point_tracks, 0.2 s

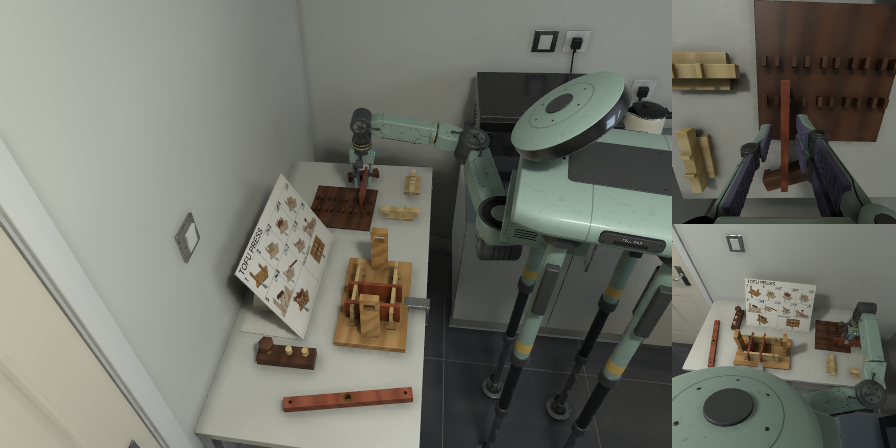R 98 -157 1813, 6 72 69, -98 -8 17, 30. Base. Camera 1227, -7 -72 -69
0: (361.3, 152.1, 1.730)
1: (369.1, 179.9, 1.808)
2: (355.3, 179.0, 1.817)
base: (0.000, 0.000, 0.000)

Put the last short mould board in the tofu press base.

0: (361.5, 156.7, 1.743)
1: (369.3, 184.0, 1.822)
2: (355.5, 183.1, 1.830)
